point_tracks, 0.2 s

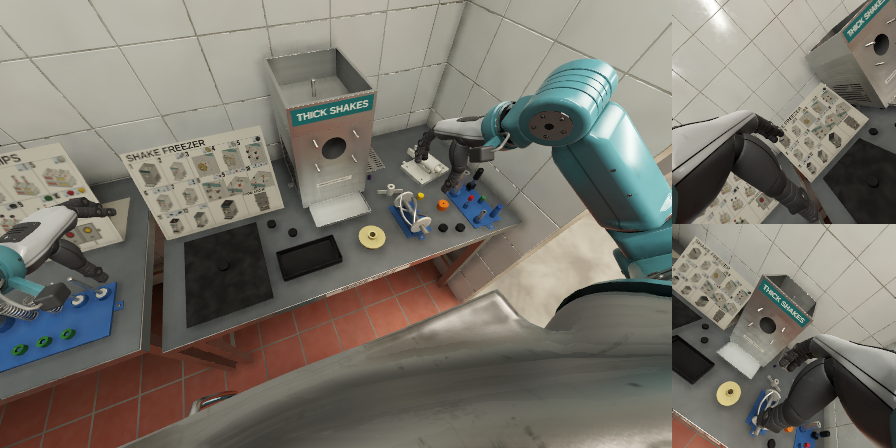R 193 -105 491, -7 55 83, -35 -79 50, 72, tips 15 3 124, 24 89 126, 6 92 125. L -407 34 435, -6 29 96, 18 94 -28, 96, tips 15 12 123, 21 -106 124, 4 -106 125. Base. Camera 1476, 0 -57 -82
0: (463.4, 113.7, 0.391)
1: (446.4, 186.5, 0.468)
2: (420.8, 154.3, 0.514)
3: (0.015, 0.003, 0.124)
4: (0.024, 0.089, 0.126)
5: (0.006, 0.092, 0.125)
10: (23.9, 221.9, 0.320)
11: (99.2, 275.5, 0.419)
12: (104.6, 211.3, 0.451)
13: (0.015, 0.012, 0.123)
14: (0.021, -0.106, 0.124)
15: (0.004, -0.106, 0.125)
base: (0.000, 0.000, 0.000)

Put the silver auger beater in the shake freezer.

0: (466.3, 134.2, 0.439)
1: (446.3, 195.8, 0.518)
2: (425.1, 166.4, 0.559)
3: (0.015, 0.009, 0.124)
4: (0.024, 0.086, 0.126)
5: (0.006, 0.090, 0.125)
10: (23.8, 221.7, 0.320)
11: (99.1, 275.4, 0.419)
12: (104.5, 211.1, 0.451)
